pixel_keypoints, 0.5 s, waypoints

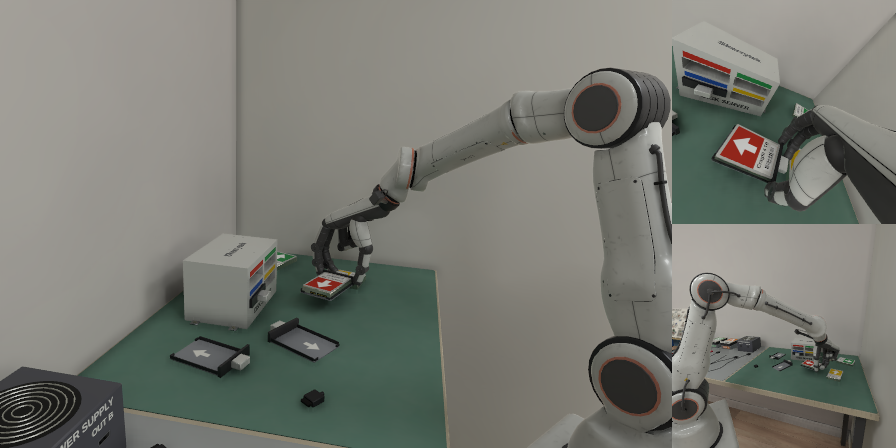R 10 110 1090, -10 97 22, -82 -21 53, 62, tips 22 19 177, 34 114 178, 9 90 177, -14 60 80, -31 60 72. Base. Camera 1251, 6 -96 -27

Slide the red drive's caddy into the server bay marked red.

R509463454513549452493536459t503543490i498477496m499481493r500500500l501500500 B500500500
